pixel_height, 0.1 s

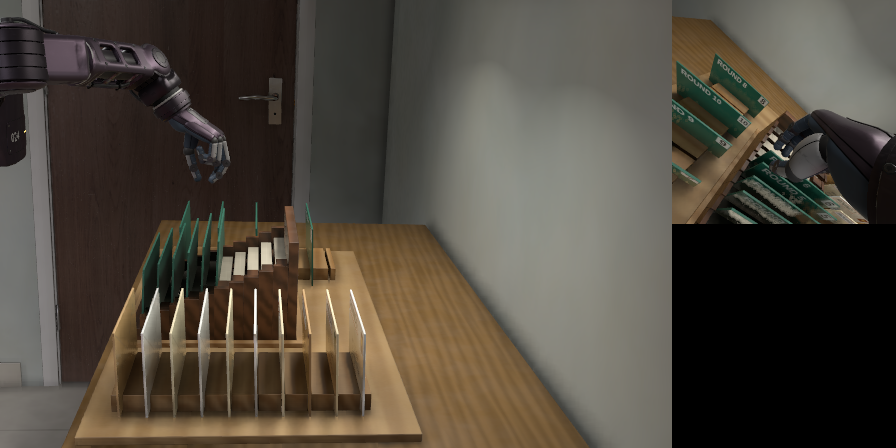R -211 292 1354, -1 100 -1, 100 1 8, 12, tips 12 27 105, 20 52 106, 5 52 105, -9 34 56, -18 33 50. Base. Camera 521, 1 26 96, 100 -4 0

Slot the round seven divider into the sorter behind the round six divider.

R196173219500500500501t500500500i500500500m500500500r500500500l501500500 B500500500
